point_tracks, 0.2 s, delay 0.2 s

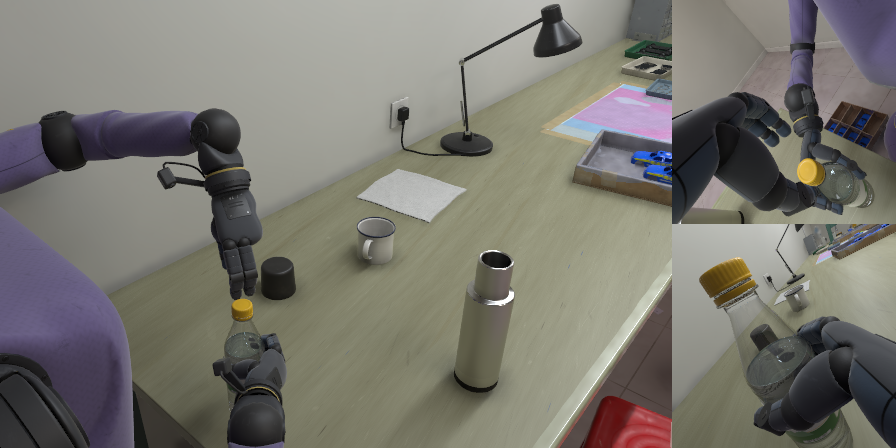R -149 209 927, -65 -1 76, 71 -35 61, 47, tips 17 7 106, 26 70 107, 7 70 107. L -145 72 840, 0 86 51, -43 -46 78, 56, tips 17 -4 106, 26 -76 107, 7 -76 107. Camera 766, 0 -86 -51
0: (285.3, 370.9, 0.836)
1: (223.0, 366.0, 0.907)
2: (257.6, 345.3, 0.948)
3: (0.017, 0.007, 0.106)
4: (0.026, 0.070, 0.107)
5: (0.007, 0.070, 0.107)
10: (226.1, 199.4, 0.779)
11: (226.1, 259.7, 0.870)
12: (241.7, 287.8, 0.810)
13: (0.017, -0.004, 0.106)
14: (0.026, -0.076, 0.107)
15: (0.007, -0.076, 0.107)

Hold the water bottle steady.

0: (285.0, 372.2, 0.837)
1: (226.8, 365.0, 0.912)
2: (253.7, 348.9, 0.944)
3: (0.016, 0.039, 0.102)
4: (0.026, 0.040, 0.096)
5: (0.007, 0.051, 0.102)
10: (225.8, 199.3, 0.779)
11: (225.9, 259.7, 0.870)
12: (241.6, 287.8, 0.810)
